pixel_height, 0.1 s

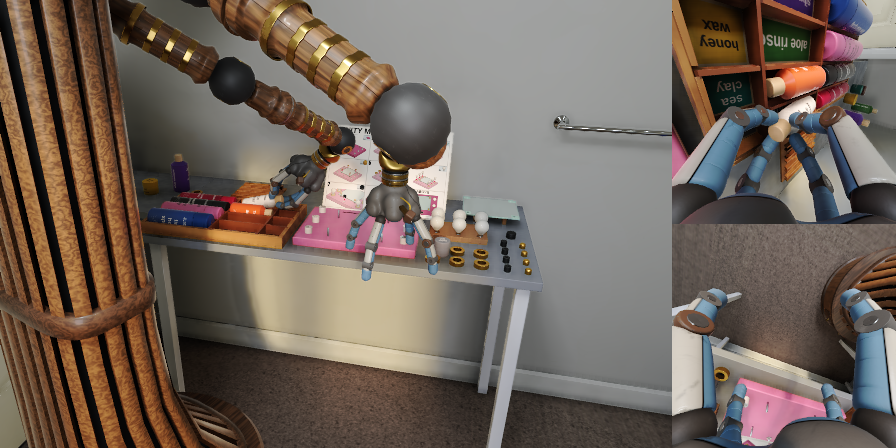R 136 558 1094, 0 100 0, -84 0 55, 195, tips 0 -110 179, 109 0 179, 0 109 179, -109 0 179. L -173 588 1544, -70 70 15, -64 -50 -58, 27, tips 0 23 178, 25 1 179, 0 -23 178, -25 0 178. Base. Camera 653, 1 40 92, 100 -2 0

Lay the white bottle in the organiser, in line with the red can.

R389254095t500500500 L276196064500500499485t500485492i474499486m500522487r527501485
